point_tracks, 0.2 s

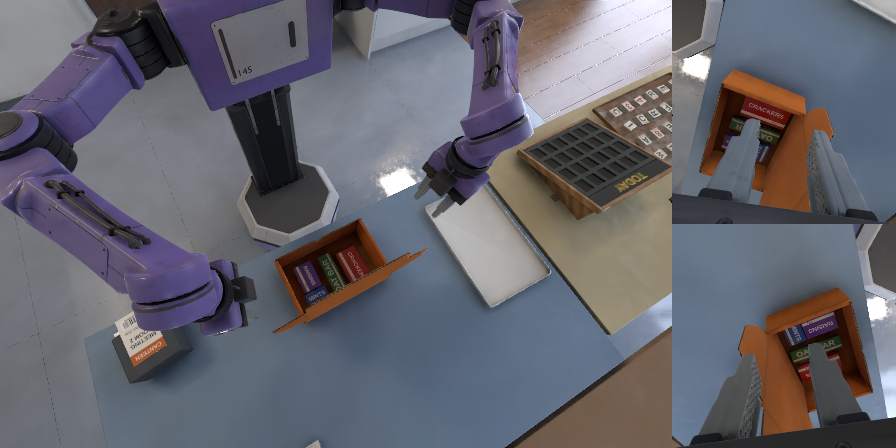R -155 134 527, 10 31 95, -28 -90 33, 40. L 189 -45 613, -17 44 88, 64 73 -24, 40. Base. Camera 835, 4 -38 -93
0: (211.6, 294.8, 0.414)
1: (248.1, 318.7, 0.517)
2: (241.6, 284.2, 0.537)
10: (461.3, 163.7, 0.507)
11: (440.4, 211.1, 0.606)
12: (418.9, 189.9, 0.620)
base: (0.000, 0.000, 0.000)

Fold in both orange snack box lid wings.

0: (232.0, 323.4, 0.423)
1: (268.4, 338.8, 0.528)
2: (255.3, 306.7, 0.547)
10: (465.5, 200.8, 0.509)
11: (440.8, 243.8, 0.604)
12: (423.3, 219.2, 0.623)
